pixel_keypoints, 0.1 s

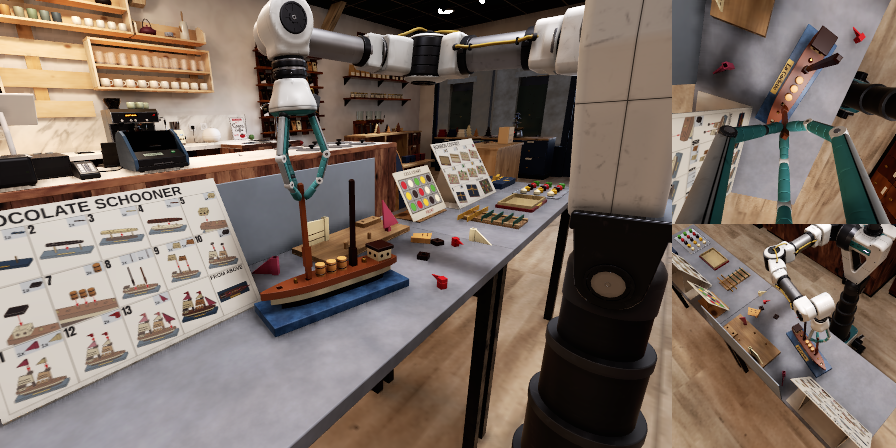R -68 -58 648, 6 96 27, 56 19 -80, 5, tips 0 -8 199, 9 5 199, -8 5 199. Base. Camera 386, -3 -95 -30

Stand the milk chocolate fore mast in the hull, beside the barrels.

R457359506461453502465456510t500506498i484494493m517494493 B500500500
